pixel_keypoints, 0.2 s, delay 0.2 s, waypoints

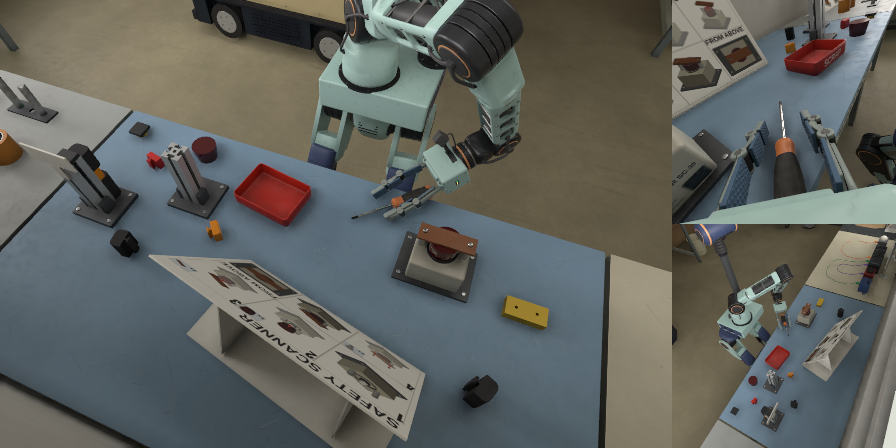R 118 -51 918, -84 50 20, -35 -79 51, 55. Base. Camera 1573, 0 -53 -84

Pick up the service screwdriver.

R615418510 B500500500
